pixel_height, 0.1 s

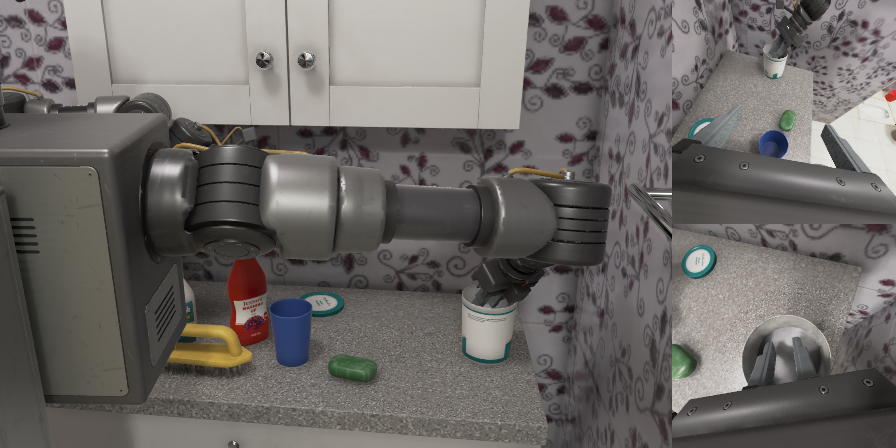R 270 565 1102, -24 81 53, 91 0 41, 24. L -99 393 1086, 78 62 -10, -13 0 -99, 110. Camera 669, 0 35 94, 100 1 0

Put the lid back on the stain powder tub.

R485283141500501500500 L280219276
